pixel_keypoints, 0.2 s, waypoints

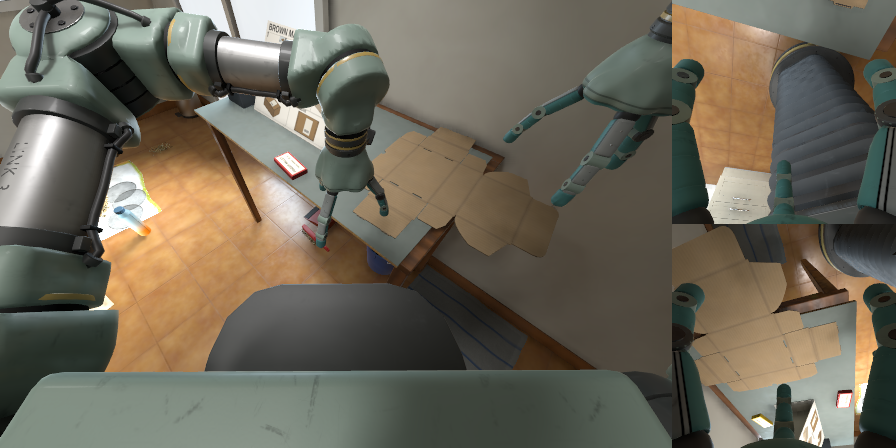R 342 -94 340, 1 59 81, -100 1 0, 142, tips 0 -82 147, 71 41 147, -71 41 147. L 14 -27 448, 0 59 81, 100 0 0, 142, tips 0 82 147, 71 -41 147, -71 -41 147. Base. Head 0 54. Camera 494, 0 -59 -81

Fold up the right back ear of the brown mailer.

R808270499773404499668406499i500500500 L506406501545479500465479501 B498485509 E499500
